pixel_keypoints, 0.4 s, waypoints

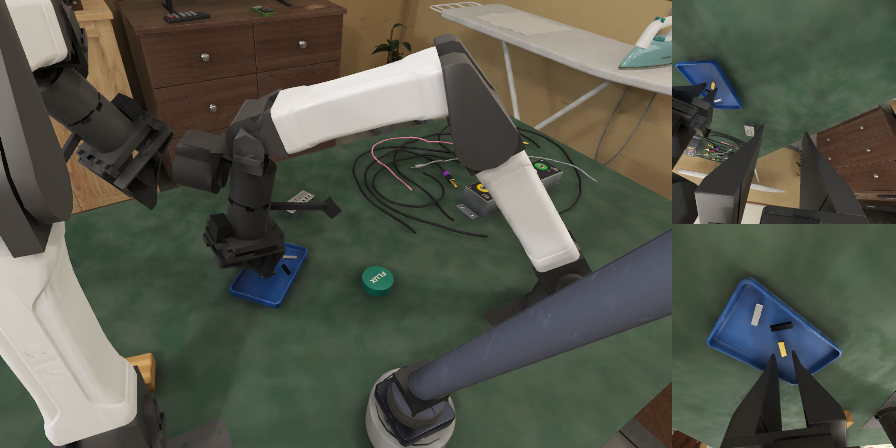R -112 69 645, -23 79 57, 54 59 -60, 20. L -287 -40 584, 26 43 87, -81 -39 43, 46. Camera 1307, 5 -75 -66

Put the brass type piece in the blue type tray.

R445464490425542496440573483 L235386501290446500317470500
